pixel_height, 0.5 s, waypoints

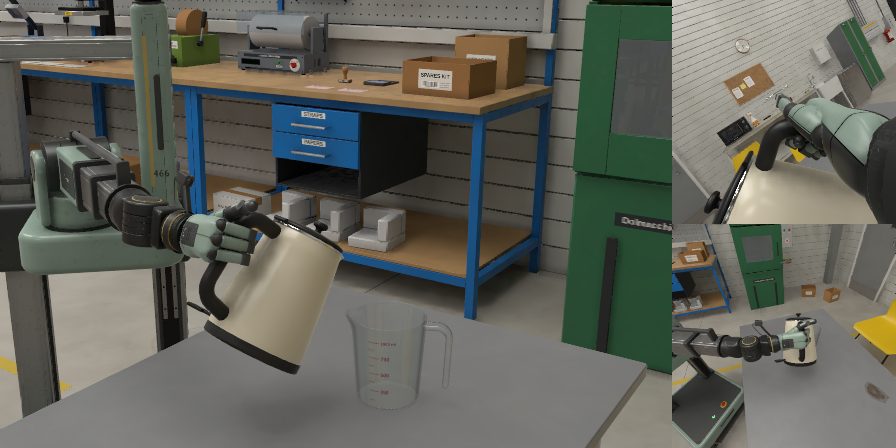R -92 378 1143, 97 25 -1, 6 -29 -96, 0, tips 62 97 79, 22 34 66, 5 37 56, -12 40 61. Camera 662, 0 29 96, 100 0 0

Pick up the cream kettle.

R306240303486511523501t502499500i500502496m501503498r500502496
